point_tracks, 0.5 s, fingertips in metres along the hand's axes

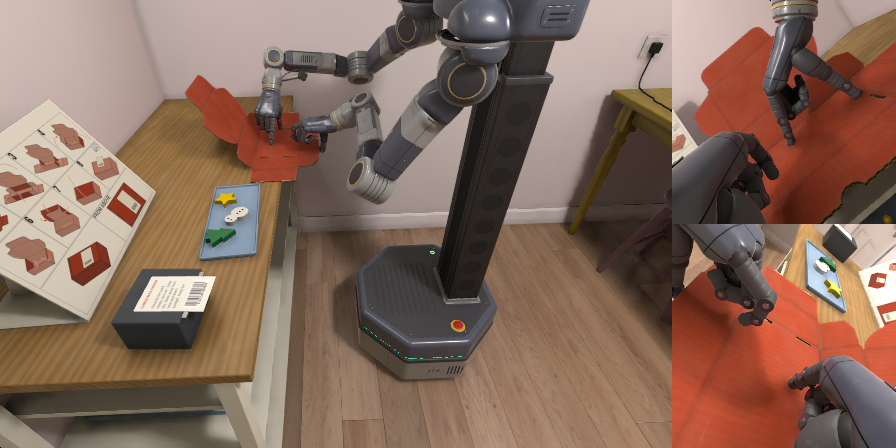R -204 -303 1237, 1 78 63, -15 62 -77, 72, tips 15 -13 123, 15 105 124, 6 44 75, -10 40 66, -21 39 60. L -98 -248 1171, -40 68 61, 91 38 17, 34, tips 16 -13 109, 16 -80 109, 6 -43 75, -10 -40 66, -21 -39 60. Base. Camera 1310, -2 -78 -63
0: (270.3, 98.2, 1.162)
1: (278.3, 127.7, 1.272)
2: (270.8, 139.5, 1.201)
3 thumb: (0.015, -0.013, 0.123)
4 index: (0.015, 0.105, 0.124)
5 middle: (0.006, 0.044, 0.075)
6 ring: (-0.010, 0.040, 0.066)
7 little: (-0.021, 0.039, 0.060)
10: (318.4, 113.2, 1.098)
11: (312.1, 149.1, 1.176)
12: (296.5, 142.0, 1.166)
13 thumb: (0.016, -0.013, 0.109)
14 index: (0.016, -0.080, 0.109)
15 middle: (0.006, -0.043, 0.075)
16 ring: (-0.010, -0.040, 0.066)
17 little: (-0.021, -0.039, 0.060)
base: (0.000, 0.000, 0.000)

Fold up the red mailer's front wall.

0: (270.4, 101.3, 1.168)
1: (278.6, 130.3, 1.278)
2: (271.1, 142.3, 1.208)
3 thumb: (0.016, -0.011, 0.123)
4 index: (0.015, 0.108, 0.123)
10: (309.3, 100.4, 1.072)
11: (303.2, 137.9, 1.150)
12: (287.7, 130.8, 1.141)
13 thumb: (0.015, -0.015, 0.108)
14 index: (0.015, -0.080, 0.109)
15 middle: (0.006, -0.044, 0.075)
